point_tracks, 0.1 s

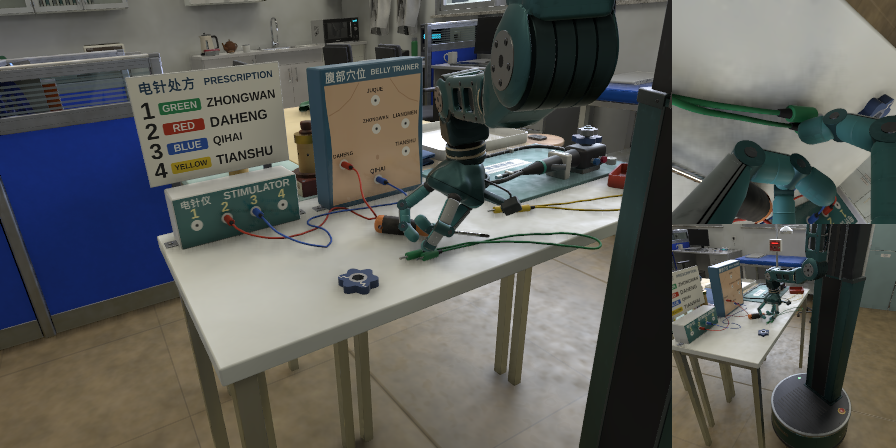R 139 39 760, -44 89 15, -82 -33 -48, 32, tips 0 30 106, 19 11 137, -19 11 136. Base. Camera 348, -7 -92 -39
0: (457.6, 180.0, 0.742)
1: (433.4, 252.3, 0.772)
2: (409.5, 242.3, 0.747)
3: (0.000, 0.030, 0.106)
4: (0.019, 0.011, 0.137)
5: (-0.019, 0.011, 0.136)
base: (0.000, 0.000, 0.000)

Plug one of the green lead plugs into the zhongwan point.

0: (457.7, 182.1, 0.742)
1: (433.2, 254.1, 0.773)
2: (409.7, 244.5, 0.748)
3: (0.000, 0.029, 0.105)
5: (-0.020, 0.011, 0.137)
